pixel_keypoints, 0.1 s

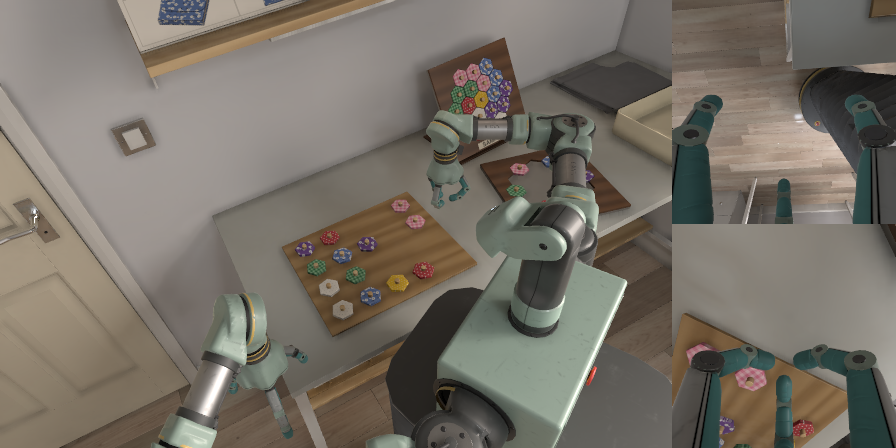R 302 -65 1325, 14 70 70, 44 59 -68, 23, tips 0 -19 132, 17 10 132, -17 10 132. L -115 312 887, 14 70 70, 61 -61 50, 142, tips 0 82 147, 71 -41 147, -71 -41 147. Base. Camera 1781, -14 -70 -70

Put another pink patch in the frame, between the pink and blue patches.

R585423495581468495590480496t500501500i500500500m500500500 L422699500466698500407801500 B500500500
